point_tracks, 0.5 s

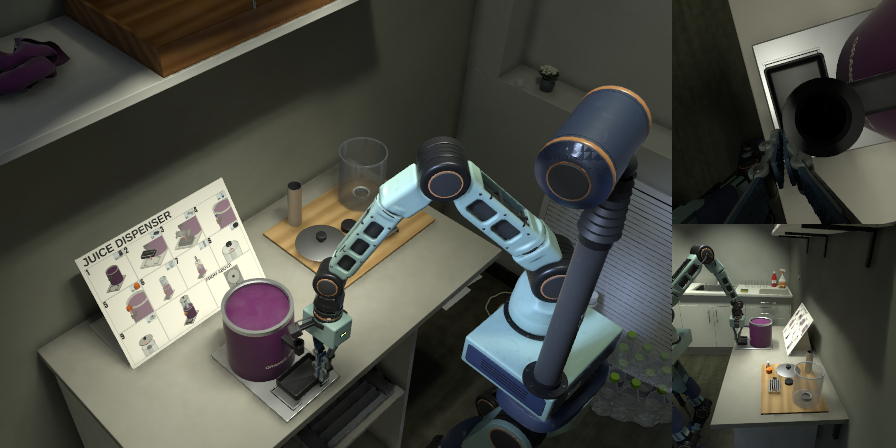R -32 338 1677, -8 81 58, -73 -44 52, 2. Base. Camera 2245, 2 -73 -68
0: (324.8, 332.7, 1.607)
1: (324.5, 373.1, 1.672)
2: (317.7, 367.9, 1.683)
base: (0.000, 0.000, 0.000)

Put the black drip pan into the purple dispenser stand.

0: (322.2, 335.9, 1.606)
1: (321.3, 376.2, 1.670)
2: (315.0, 371.3, 1.680)
